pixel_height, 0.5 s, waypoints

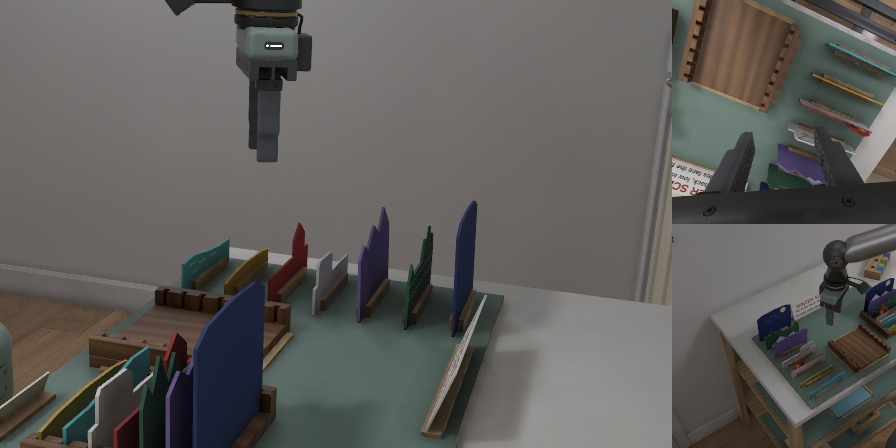R -66 208 993, 0 100 0, -21 0 98, 53. Base. Camera 413, 1 28 96, 100 -5 0

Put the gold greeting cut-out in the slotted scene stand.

R251188142501434500471 B500500500
